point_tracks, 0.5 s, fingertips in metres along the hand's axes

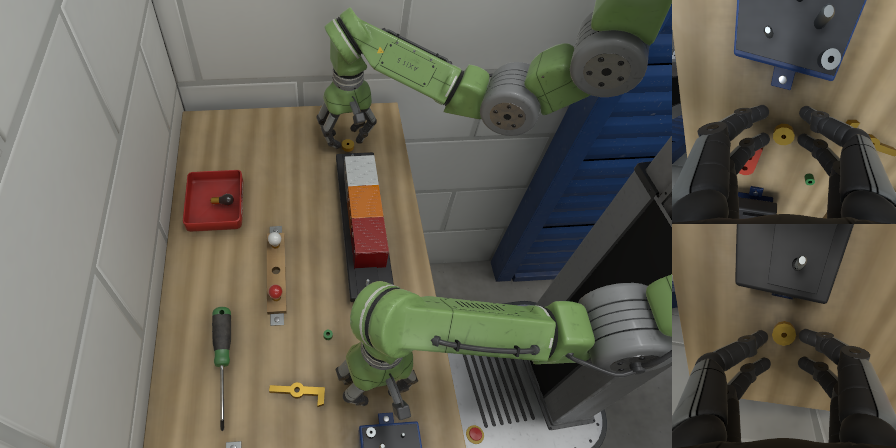R 21 -194 1165, -1 56 83, -96 24 -18, 34, tips 18 -25 147, 18 25 147, -18 25 147, -18 -25 147. L 62 257 861, -1 56 83, -96 23 -17, 33, tips 18 24 147, 18 -25 147, -18 -25 147, -18 25 147. Base. Camera 881, 2 -56 -83
0: (346.5, 91.4, 1.066)
1: (356.5, 131.1, 1.170)
2: (333.0, 136.2, 1.160)
3 thumb: (0.018, -0.025, 0.147)
4 index: (0.018, 0.025, 0.147)
5 middle: (-0.018, 0.025, 0.147)
6 ring: (-0.018, -0.025, 0.147)
10: (379.6, 356.3, 0.761)
11: (357.9, 387.8, 0.856)
12: (389.3, 378.4, 0.865)
13 thumb: (0.018, 0.024, 0.147)
14 index: (0.018, -0.025, 0.147)
15 middle: (-0.018, -0.025, 0.147)
16 ring: (-0.018, 0.025, 0.147)
base: (0.000, 0.000, 0.000)

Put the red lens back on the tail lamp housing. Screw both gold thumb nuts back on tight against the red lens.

0: (346.3, 94.6, 1.074)
1: (350.7, 134.9, 1.176)
2: (338.2, 137.6, 1.170)
3 thumb: (0.018, -0.016, 0.145)
4 index: (0.018, 0.011, 0.143)
5 middle: (-0.018, 0.012, 0.144)
6 ring: (-0.018, -0.012, 0.144)
10: (379.3, 358.4, 0.769)
11: (362.7, 387.9, 0.865)
12: (383.6, 381.6, 0.871)
13 thumb: (0.018, 0.015, 0.147)
14 index: (0.018, -0.016, 0.147)
15 middle: (-0.018, -0.018, 0.147)
16 ring: (-0.018, 0.018, 0.147)
